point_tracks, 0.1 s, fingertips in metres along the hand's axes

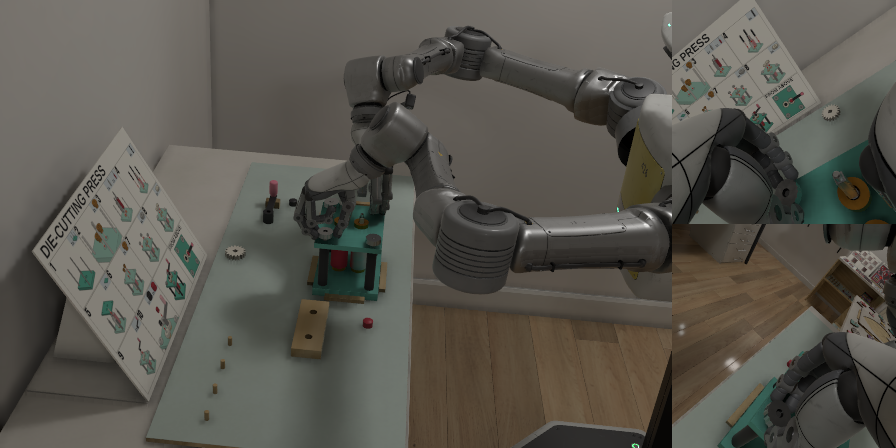R 75 -41 1669, -5 86 51, 11 51 -85, 23, tips 15 32 135, 26 72 136, 7 71 135, -11 44 71. L -18 9 1574, -4 85 52, 100 4 2, 23, tips 15 -31 134, 26 -69 136, 7 -70 135, -11 -43 71. Base. Camera 958, 5 -86 -51
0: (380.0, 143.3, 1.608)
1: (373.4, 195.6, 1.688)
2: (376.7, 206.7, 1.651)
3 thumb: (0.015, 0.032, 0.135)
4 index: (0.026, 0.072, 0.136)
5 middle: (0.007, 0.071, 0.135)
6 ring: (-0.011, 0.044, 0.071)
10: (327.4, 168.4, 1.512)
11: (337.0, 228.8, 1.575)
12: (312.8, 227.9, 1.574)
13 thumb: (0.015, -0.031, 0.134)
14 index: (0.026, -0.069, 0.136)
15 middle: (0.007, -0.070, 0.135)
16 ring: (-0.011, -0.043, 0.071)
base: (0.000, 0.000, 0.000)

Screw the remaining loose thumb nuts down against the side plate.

0: (381.0, 143.3, 1.608)
1: (378.1, 197.5, 1.681)
2: (374.2, 204.0, 1.659)
3 thumb: (0.016, 0.039, 0.133)
4 index: (0.025, 0.067, 0.134)
5 middle: (0.007, 0.068, 0.134)
6 ring: (-0.011, 0.044, 0.070)
10: (328.0, 168.3, 1.512)
11: (332.5, 230.4, 1.568)
12: (318.4, 226.7, 1.577)
13 thumb: (0.016, -0.037, 0.132)
14 index: (0.025, -0.066, 0.134)
15 middle: (0.007, -0.068, 0.134)
16 ring: (-0.011, -0.043, 0.070)
